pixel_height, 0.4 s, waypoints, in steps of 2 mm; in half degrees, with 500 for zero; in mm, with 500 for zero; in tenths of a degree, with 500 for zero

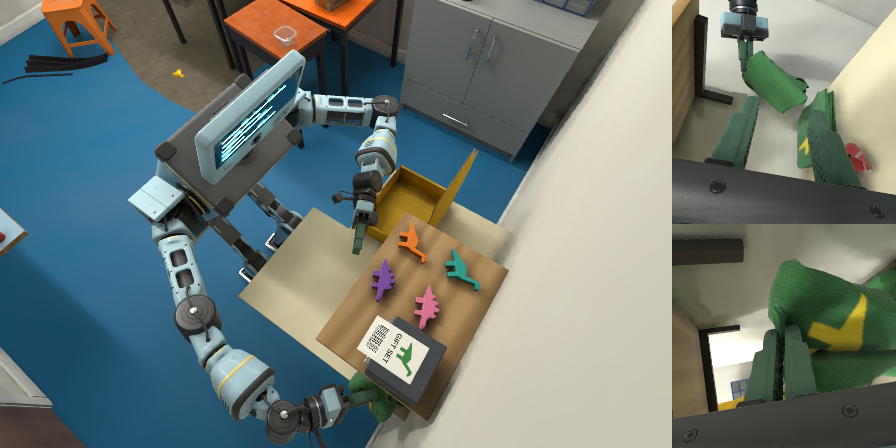R 49 957 55, 92 30 26, -22 93 -29, 4. L 27 986 438, -18 11 -98, -10 99 13, 40. Base. Camera 1936, -3 89 46, 100 3 0

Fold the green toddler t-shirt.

R369396489499500502496 L356247475500500500500
